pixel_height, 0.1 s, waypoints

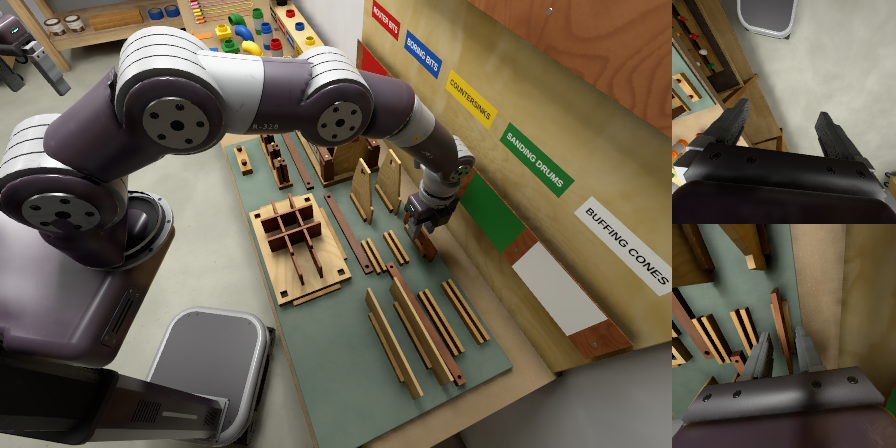R 198 615 394, 0 100 0, 92 0 38, 34. L -613 379 595, 0 100 0, -99 0 13, 94. Base. Camera 679, 0 83 55, 100 0 0

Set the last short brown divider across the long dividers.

R419230059500498500500 L037084301500500500500 B500500500
